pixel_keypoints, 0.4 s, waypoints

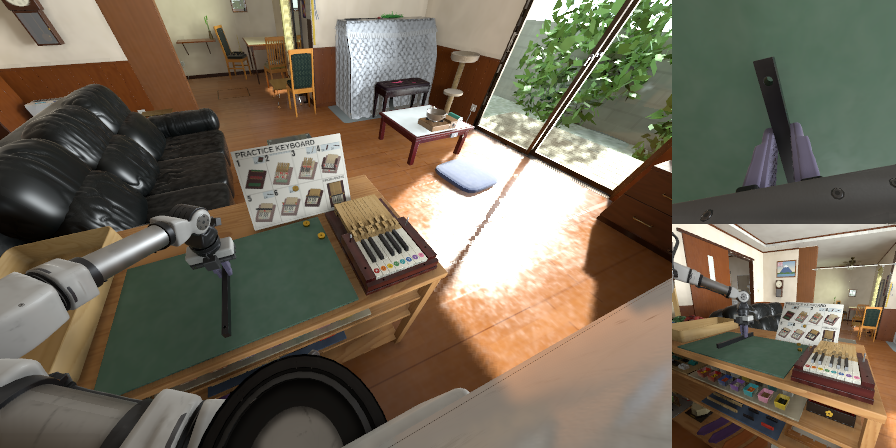R -335 145 676, 0 69 72, 94 -24 23, 15. Base. Camera 661, 0 -69 -72

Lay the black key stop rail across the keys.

R401499464410542473417541463 B500500500
